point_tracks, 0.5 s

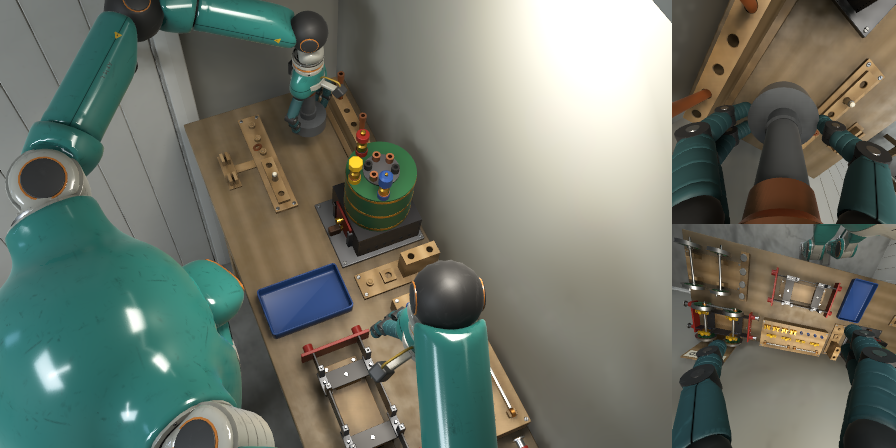R 107 185 897, -1 48 88, -61 -70 38, 126, tips 0 -75 146, 12 74 147, -12 74 147. L -58 -229 1455, -4 48 88, -54 73 -42, 68, tips 0 43 145, 12 -42 147, -12 -42 147. Base. Camera 1277, 2 -48 -87
0: (431.1, 335.4, 0.792)
1: (457.4, 413.6, 0.870)
2: (382.8, 324.6, 0.925)
3: (0.000, -0.075, 0.146)
4: (0.012, 0.074, 0.147)
5: (-0.012, 0.074, 0.147)
10: (306.9, 73.8, 1.350)
11: (294.8, 126.7, 1.437)
12: (318.4, 98.6, 1.474)
13: (0.000, 0.043, 0.145)
14: (0.012, -0.042, 0.147)
15: (-0.012, -0.042, 0.147)
base: (0.000, 0.000, 0.000)

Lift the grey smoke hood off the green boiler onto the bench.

0: (431.2, 335.7, 0.793)
1: (457.4, 414.0, 0.870)
2: (382.8, 325.0, 0.925)
10: (300.7, 89.9, 1.418)
11: (291.5, 137.0, 1.508)
12: (310.4, 114.4, 1.538)
13: (0.000, 0.014, 0.139)
14: (0.012, -0.019, 0.143)
15: (-0.012, -0.018, 0.142)
